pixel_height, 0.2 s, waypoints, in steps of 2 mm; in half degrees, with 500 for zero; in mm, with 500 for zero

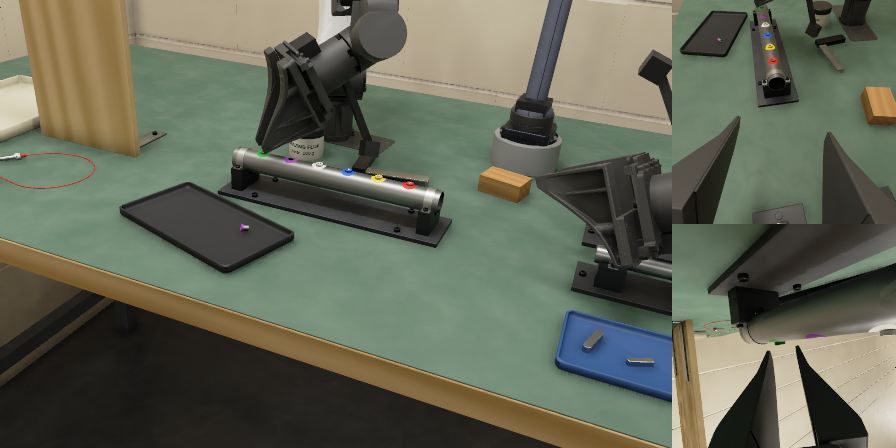R -74 316 806, -81 48 -33, 40 6 -91, 22. L 253 280 649, -75 45 49, 62 19 76, 75. Camera 1189, 2 47 88, 100 -4 0

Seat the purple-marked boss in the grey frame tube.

R266134441495500499500 L559175454
